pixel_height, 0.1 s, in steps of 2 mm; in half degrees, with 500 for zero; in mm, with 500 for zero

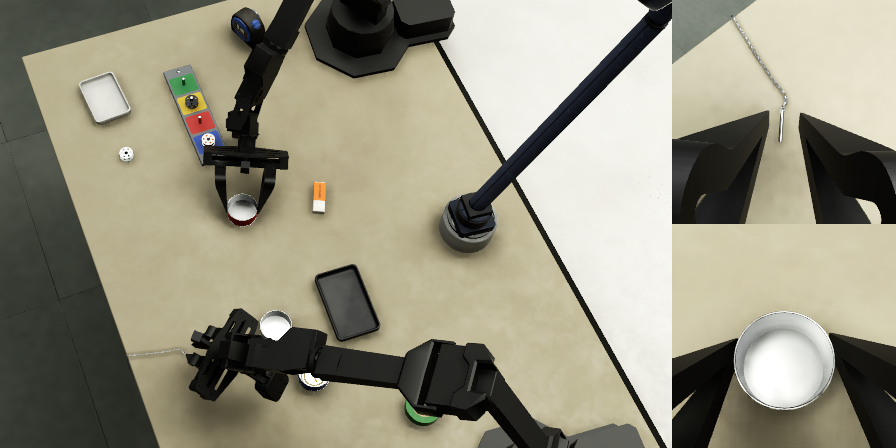R -26 1621 843, -3 71 -71, -100 -7 -2, 54. L -92 1607 559, -52 80 28, 44 -3 90, 18. Camera 2445, 8 89 45, 100 -9 0

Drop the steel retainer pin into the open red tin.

R242205412500500500496 L193353417500500503500
